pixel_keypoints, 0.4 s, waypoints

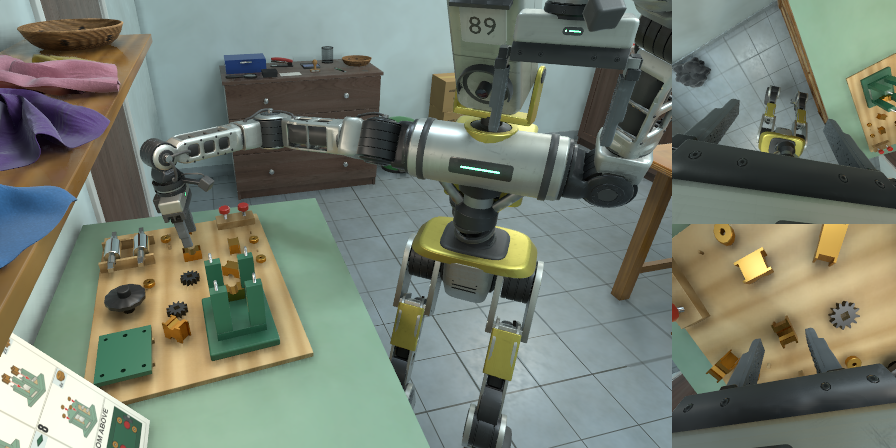R -347 25 1102, 13 82 55, 13 54 -83, 55. L 247 -113 541, 0 86 51, -91 -21 35, 110. Base. Camera 1486, 0 -86 -51

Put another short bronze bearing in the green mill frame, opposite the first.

R336453504352507499355527510 L738186500 B500500500
